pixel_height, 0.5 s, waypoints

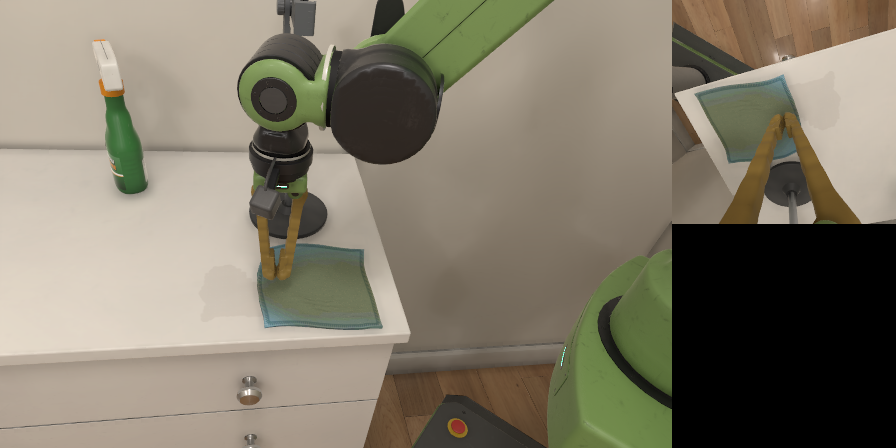R -33 446 450, 0 100 0, -100 0 -9, 0. Camera 491, 7 63 77, 99 -10 0

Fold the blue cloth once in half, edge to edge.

R270269038500500500530
